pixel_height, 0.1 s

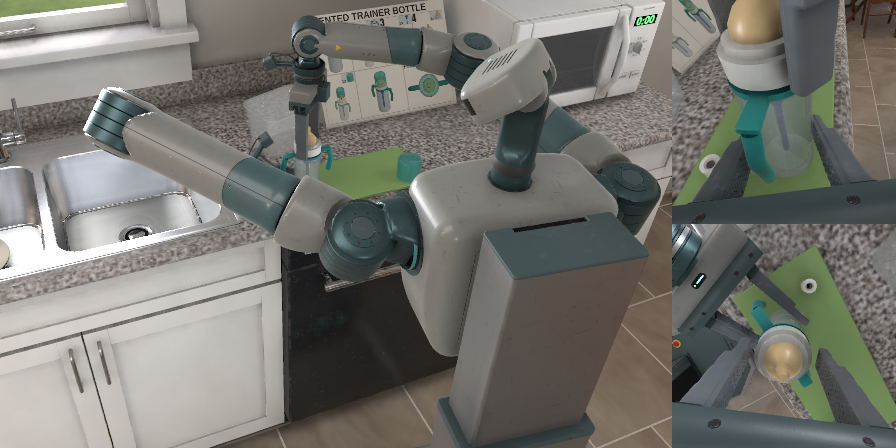R -34 858 1359, 0 100 0, 28 0 96, 76. L -33 961 1360, 67 50 55, 64 0 -77, 61. Base. Camera 1008, 2 62 78, 100 -3 0

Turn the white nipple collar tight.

R307144151500425500500 L307180048500500500490 B500500500
